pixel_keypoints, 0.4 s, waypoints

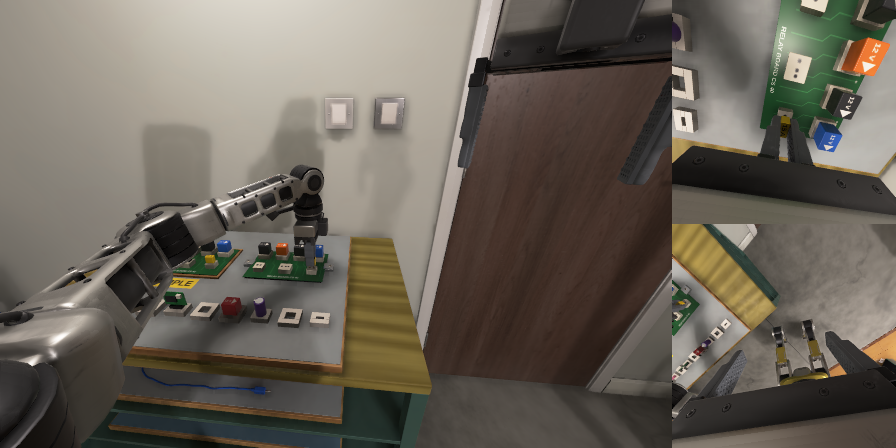R 187 -58 214, 0 91 42, 83 23 -50, 110. L -65 92 604, 0 91 41, 9 -41 91, 11. Base. Camera 404, 0 -91 -42

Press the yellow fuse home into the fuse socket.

R763148500 L473503520475560510474567527
